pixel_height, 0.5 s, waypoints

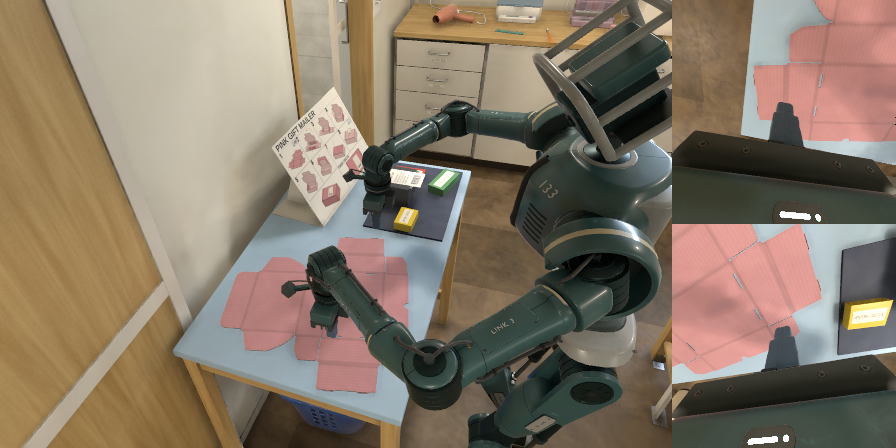R 58 882 1021, -1 100 1, 32 -1 95, 0. L -63 885 670, -2 100 0, 32 1 95, 0. Base. Camera 1019, -4 65 76, 100 6 0

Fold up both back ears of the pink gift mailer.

R376223136500500500500 L331330133500500500500 B512488529
